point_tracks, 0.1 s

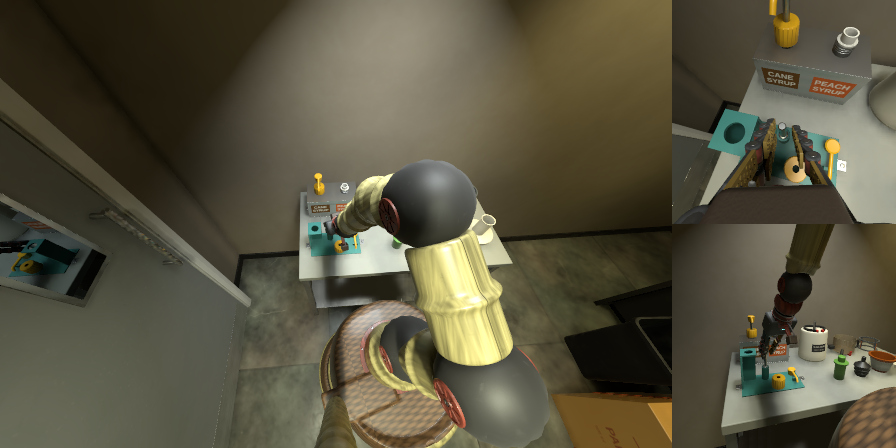R -20 8 960, -19 2 98, 94 -29 19, 26. Camera 933, 0 -56 -83
0: (336.0, 224.5, 0.842)
1: (325.4, 226.3, 0.955)
2: (335.4, 223.3, 0.964)

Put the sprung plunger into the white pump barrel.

0: (335.1, 224.4, 0.857)
1: (324.7, 226.2, 0.971)
2: (334.6, 223.2, 0.979)
